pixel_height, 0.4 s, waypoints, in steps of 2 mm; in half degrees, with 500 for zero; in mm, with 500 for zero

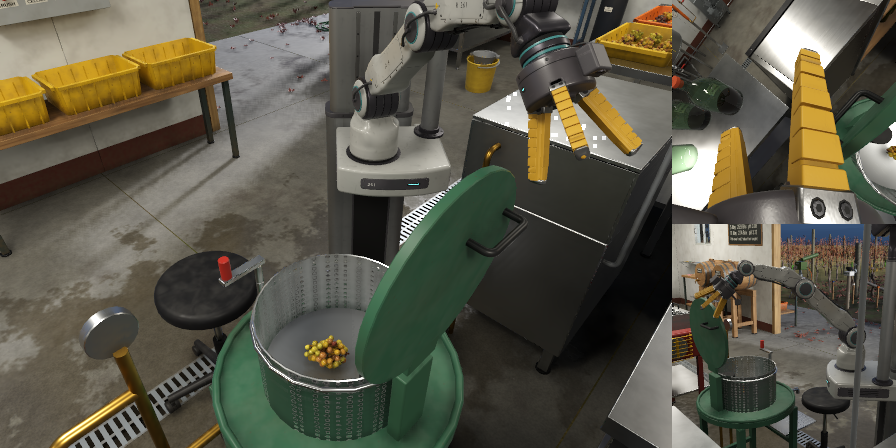R 320 304 526, 24 67 -71, -97 16 -18, 101. Camera 1598, 0 60 80, 100 1 0

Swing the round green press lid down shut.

R583187640496501501500
